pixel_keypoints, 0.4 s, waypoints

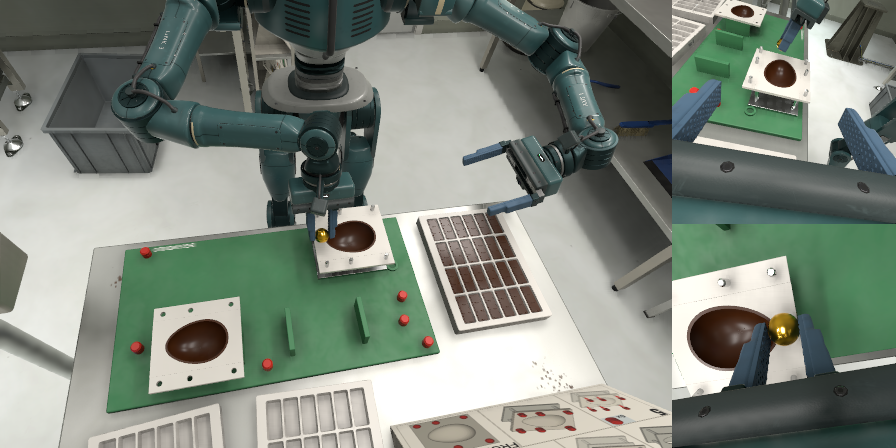R -28 16 761, -2 74 67, -98 13 -18, 27. L 272 -75 732, -95 30 10, -20 -83 52, 110. Base. Camera 759, 6 -55 -83

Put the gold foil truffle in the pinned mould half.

R516427518525498518505504518 L707409500
